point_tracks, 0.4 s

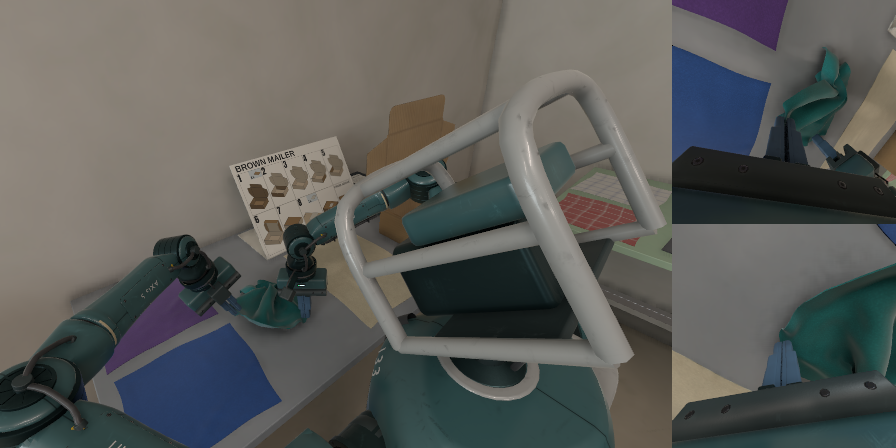R -74 216 829, 2 86 52, -100 0 4, 0. L -231 189 760, 28 65 70, 63 -68 37, 2. Base. Camera 624, -2 -86 -52
0: (301.1, 272.6, 0.767)
1: (308.8, 310.7, 0.828)
2: (300.7, 310.6, 0.829)
10: (203.1, 278.1, 0.676)
11: (236.4, 302.9, 0.765)
12: (229.0, 310.5, 0.756)
base: (0.000, 0.000, 0.000)

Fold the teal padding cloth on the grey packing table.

0: (301.6, 271.3, 0.766)
1: (309.3, 309.5, 0.828)
2: (301.2, 309.5, 0.828)
10: (202.9, 278.2, 0.676)
11: (235.9, 303.3, 0.764)
12: (229.3, 310.1, 0.757)
